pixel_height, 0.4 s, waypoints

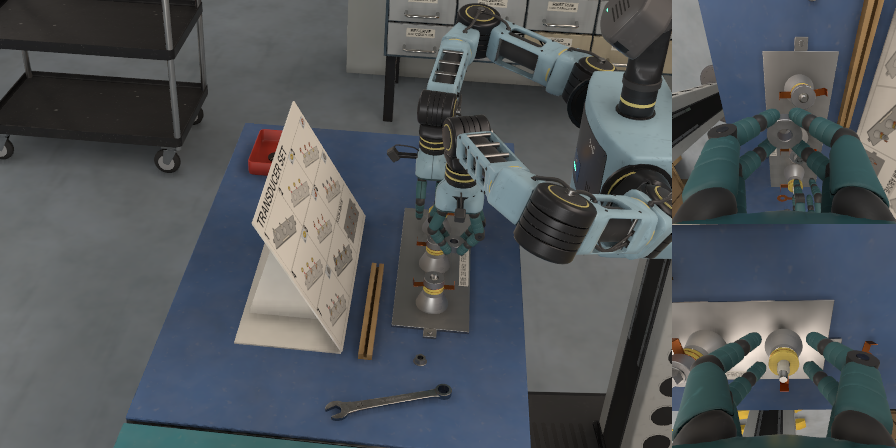R 209 1099 1626, 1 100 0, 13 0 99, 46, tips 19 -31 131, 19 31 131, -19 30 131, -19 -29 131. L 231 1027 1400, 0 100 0, -99 0 13, 8, tips 20 12 129, 19 -12 129, -19 -15 130, -19 15 130. Base. Camera 1164, 1 58 82, 100 -2 0

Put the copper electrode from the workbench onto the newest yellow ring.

R433175115484545499501t500500500i500500500m500500500r500498500 L454241137500500500493t499493497i500511496m500513495r500487495 B500500500
